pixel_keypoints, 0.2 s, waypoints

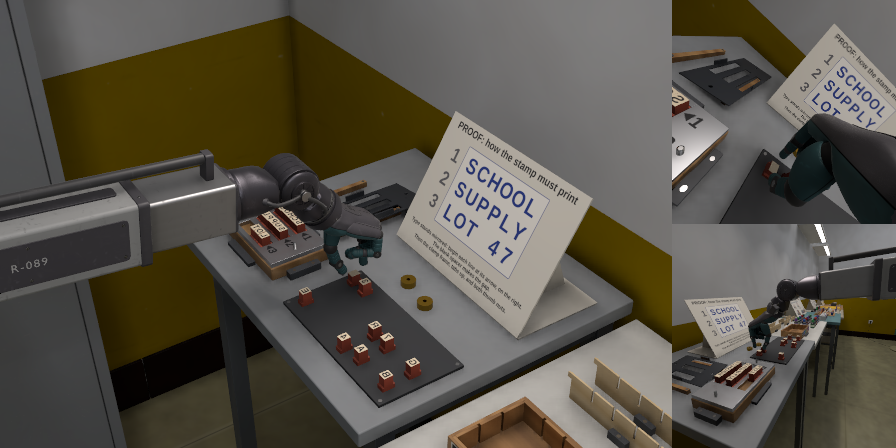R 27 63 1536, 3 83 56, 85 -32 42, 9, tips 15 28 122, 15 68 123, 7 36 87, -9 31 78, -19 32 71. Base. Camera 963, -4 -83 -56

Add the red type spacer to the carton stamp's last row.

R514470504507568504524558505t500500499i500500500m499500500r500500499l501500500 B500500500
